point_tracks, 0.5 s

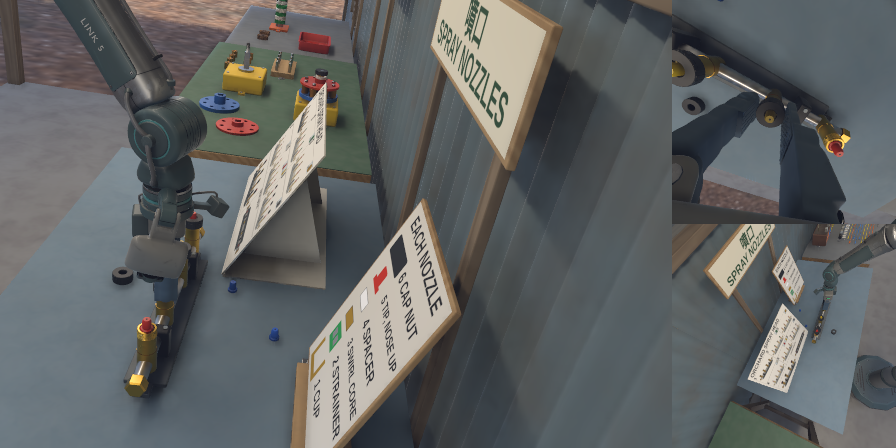R -248 97 865, -15 87 48, 23 50 -83, 32. Base. Camera 1460, 16 -86 -48
0: (166.2, 218.2, 0.808)
1: (165.2, 279.3, 0.887)
2: (165.0, 300.5, 0.843)
base: (0.000, 0.000, 0.000)

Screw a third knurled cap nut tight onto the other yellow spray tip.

0: (163.2, 217.8, 0.807)
1: (166.0, 281.5, 0.882)
2: (156.4, 297.1, 0.846)
